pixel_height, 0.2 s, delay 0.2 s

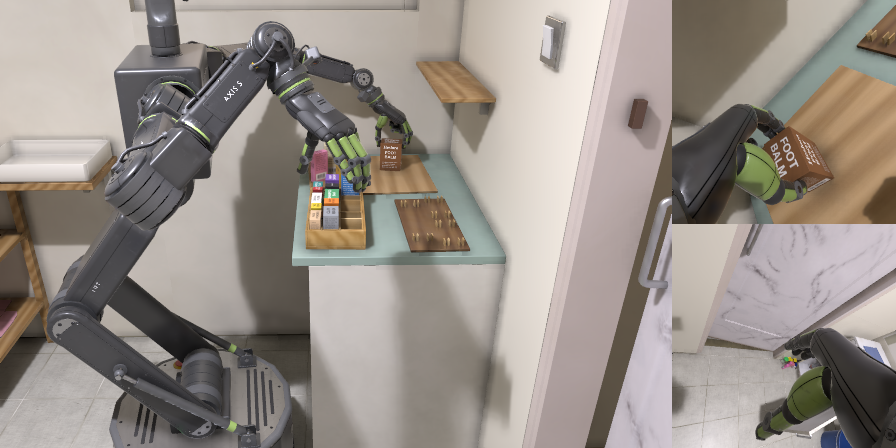R -5 365 905, 0 100 -1, 87 0 -49, 96, tips 15 -12 123, 21 106 124, 4 106 125, -13 107 122, -28 104 102. L 179 616 1790, 0 100 0, -98 0 18, 62, tips 17 -7 124, 21 -84 126, 3 -84 125, -10 -40 66, -22 -39 59. Base. Camera 708, 0 45 89, 100 0 0

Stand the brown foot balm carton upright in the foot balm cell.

R332173343t500500500 L388134128500514500485t500485499i500508500m500506499r500500500l500501500 B500500500
